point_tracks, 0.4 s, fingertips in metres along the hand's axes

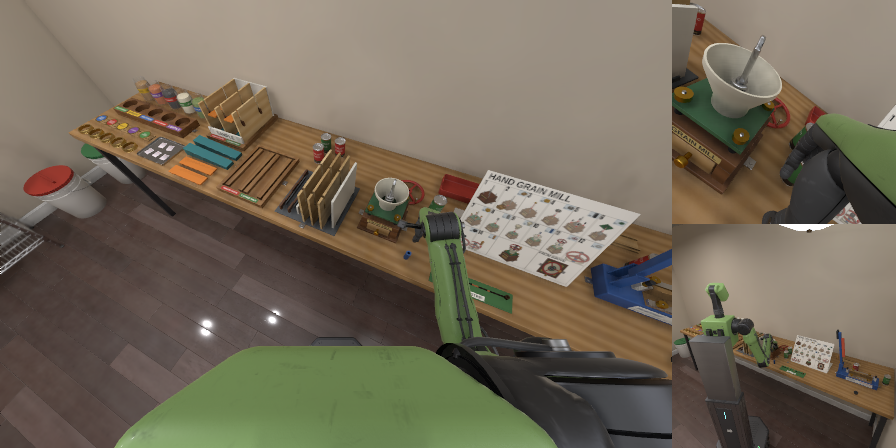R 264 26 728, 0 53 85, 38 -78 49, 24, tips 15 18 125, 16 71 125, 6 43 74, -10 40 66. Base. Head 0 58. Camera 803, 0 -53 -85
0: (429.4, 209.4, 0.627)
1: (414.7, 236.4, 0.717)
2: (417.5, 225.6, 0.739)
3 thumb: (0.015, 0.018, 0.125)
4 index: (0.016, 0.071, 0.125)
5 middle: (0.006, 0.043, 0.074)
6 ring: (-0.010, 0.040, 0.066)
base: (0.000, 0.000, 0.000)
head: (0.000, 1.011)

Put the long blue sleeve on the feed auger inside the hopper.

0: (422.0, 226.5, 0.684)
1: (409.9, 248.3, 0.777)
2: (411.4, 240.3, 0.794)
3 thumb: (0.015, 0.022, 0.124)
4 index: (0.014, 0.071, 0.125)
5 middle: (0.006, 0.044, 0.074)
6 ring: (-0.010, 0.040, 0.065)
